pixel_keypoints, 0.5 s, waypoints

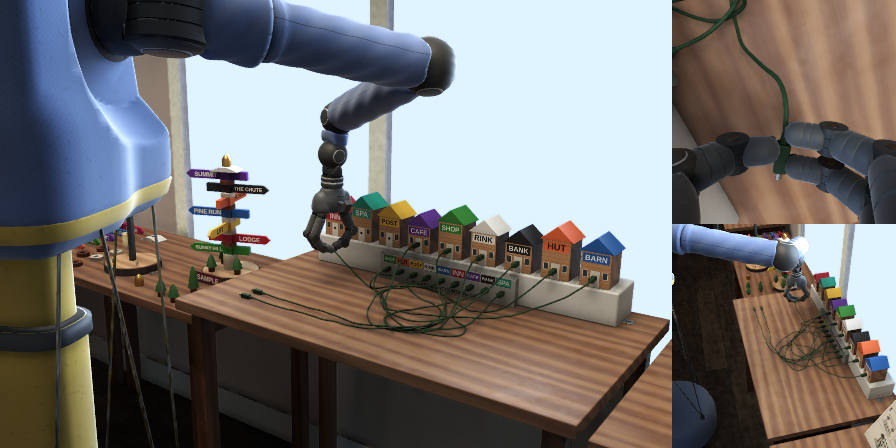R -14 71 1982, -2 96 28, -87 12 -47, 4, tips 0 -15 159, 15 10 159, -15 12 160. Base. Camera 649, 0 -97 -25

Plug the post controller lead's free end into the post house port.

R511461488514526485508525491t500516490i500489493m500485492
